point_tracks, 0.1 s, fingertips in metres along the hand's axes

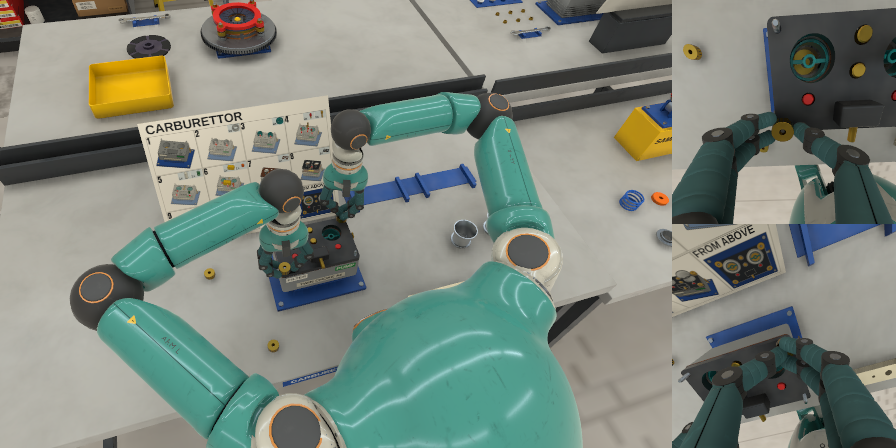R 13 -29 1007, -6 60 80, 100 2 6, 0, tips 0 -5 144, 12 3 146, -12 3 146. L -104 87 932, -6 60 80, 98 -12 17, 18, tips 0 18 145, 12 -16 147, -12 -16 147. Base. Camera 932, 6 -60 -80
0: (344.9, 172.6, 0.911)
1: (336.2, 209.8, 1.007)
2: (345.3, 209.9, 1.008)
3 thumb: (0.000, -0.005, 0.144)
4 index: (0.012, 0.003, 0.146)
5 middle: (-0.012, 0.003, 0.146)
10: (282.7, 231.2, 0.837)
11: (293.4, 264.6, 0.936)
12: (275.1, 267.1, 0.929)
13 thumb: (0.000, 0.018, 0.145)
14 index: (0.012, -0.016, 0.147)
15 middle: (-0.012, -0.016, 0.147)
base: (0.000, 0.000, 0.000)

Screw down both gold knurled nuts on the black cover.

0: (344.9, 174.0, 0.916)
1: (336.6, 211.0, 1.011)
2: (345.6, 211.1, 1.012)
3 thumb: (0.000, 0.008, 0.136)
4 index: (0.012, -0.006, 0.141)
5 middle: (-0.012, -0.006, 0.141)
10: (282.6, 231.3, 0.838)
11: (290.9, 264.9, 0.936)
12: (277.3, 266.8, 0.931)
13 thumb: (0.000, 0.013, 0.145)
14 index: (0.012, -0.011, 0.147)
15 middle: (-0.012, -0.010, 0.147)
